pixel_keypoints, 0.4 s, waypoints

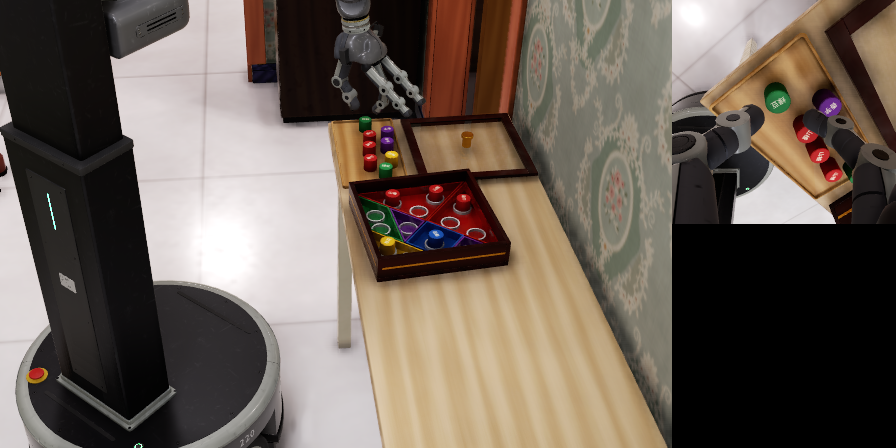R 66 -272 2118, 13 84 53, 83 21 -52, 36, tips 0 -31 176, 30 124 157, 0 28 178, -30 125 157. Base. Camera 1814, 0 -80 -60

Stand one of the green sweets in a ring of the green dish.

R522266510519337509538341511t500500500i500500500m500499500r500500500 B500500500
